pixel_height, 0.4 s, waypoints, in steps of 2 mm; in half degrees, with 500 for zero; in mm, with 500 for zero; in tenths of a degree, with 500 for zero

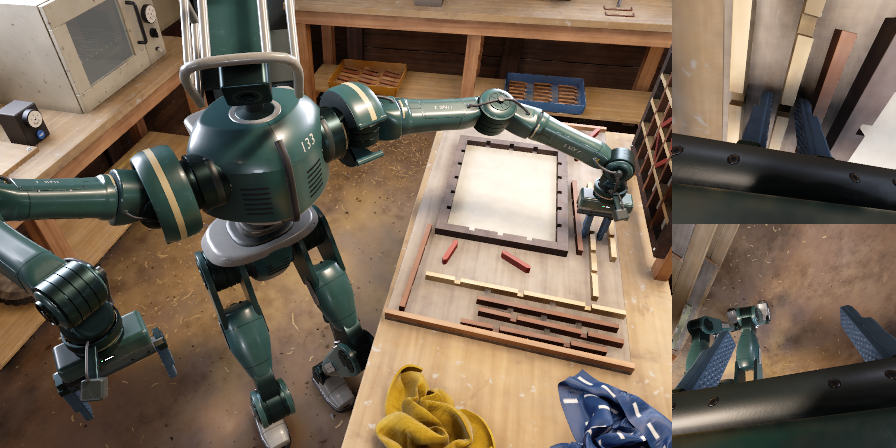R -330 645 384, 0 100 0, -85 0 -53, 110. L 598 889 925, 0 100 0, -95 0 32, 24. Base. Camera 1715, -3 67 75, 100 5 0

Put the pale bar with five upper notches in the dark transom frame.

R128388535 L592233413500500500476 B500500500
